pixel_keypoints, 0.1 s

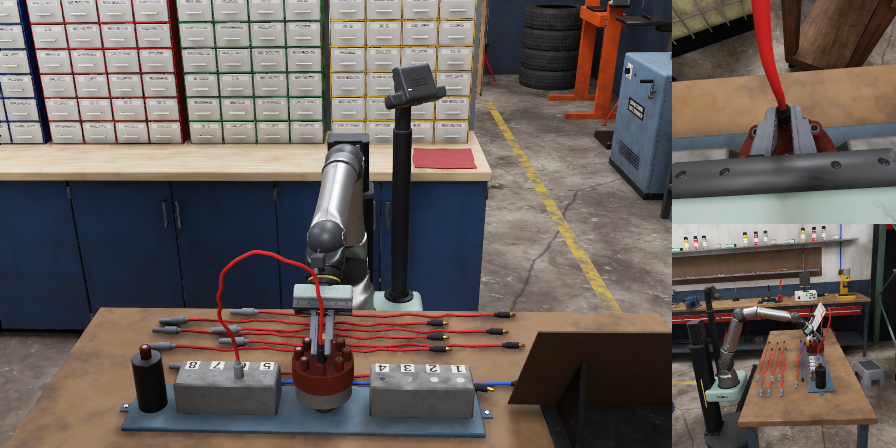R -28 233 1312, -4 91 -42, -100 -2 4, 14. Base. Camera 917, -2 -91 -41

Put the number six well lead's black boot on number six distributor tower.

R487603501490695504479695504 B500500500
